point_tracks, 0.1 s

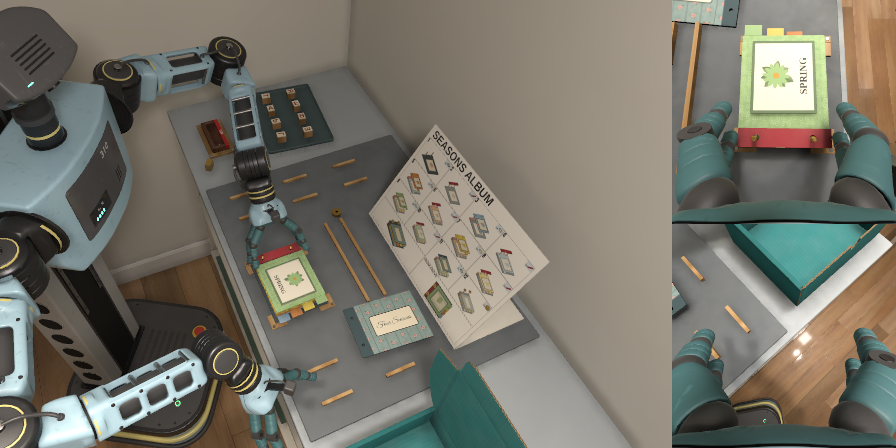R -82 355 1015, 51 65 56, -30 75 -59, 112, tips 19 -77 124, 19 77 124, -19 78 124, -19 -77 124. L -136 66 1287, 22 91 36, -90 33 -28, 109, tips 19 63 131, 19 -62 131, -19 -63 131, -19 66 130. Base. Camera 1132, 4 -61 -79
0: (252.5, 382.7, 0.947)
1: (302.8, 381.4, 1.054)
2: (278.3, 449.2, 0.976)
3: (0.019, -0.077, 0.124)
4: (0.019, 0.077, 0.124)
5: (-0.019, 0.078, 0.124)
6: (-0.019, -0.077, 0.124)
10: (264.0, 204.1, 1.244)
11: (251.7, 260.4, 1.269)
12: (302.6, 241.8, 1.305)
13: (0.019, 0.063, 0.131)
14: (0.019, -0.062, 0.131)
15: (-0.019, -0.063, 0.131)
16: (-0.019, 0.066, 0.130)
base: (0.000, 0.000, 0.000)

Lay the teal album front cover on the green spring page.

0: (252.4, 382.7, 0.947)
1: (302.7, 381.5, 1.054)
2: (278.3, 449.3, 0.975)
10: (264.0, 203.1, 1.242)
11: (251.7, 259.5, 1.267)
12: (302.7, 240.9, 1.303)
13: (0.019, 0.062, 0.131)
16: (-0.019, 0.063, 0.131)
